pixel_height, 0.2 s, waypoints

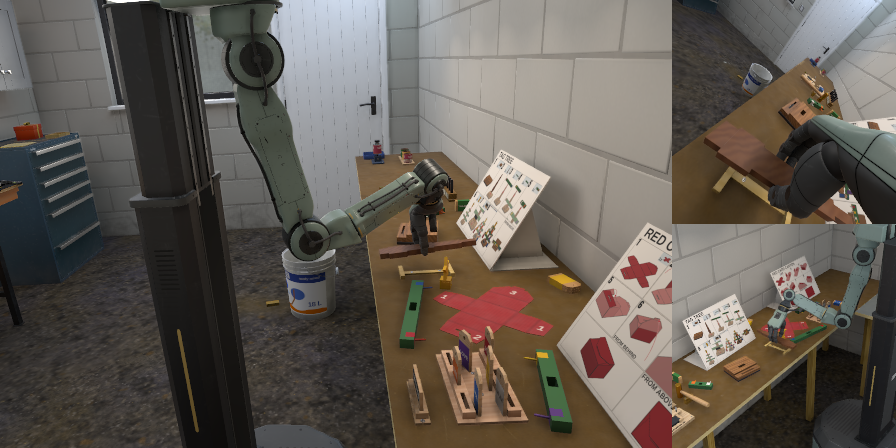R 217 520 1312, 8 100 -1, 2 1 100, 35, tips 19 28 148, 31 82 150, 9 82 150, -14 51 68. Base. Camera 601, -2 32 95, 100 6 0

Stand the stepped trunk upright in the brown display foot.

R421236101498502485485t504535488i498481494m499482493r500500500 B500500500
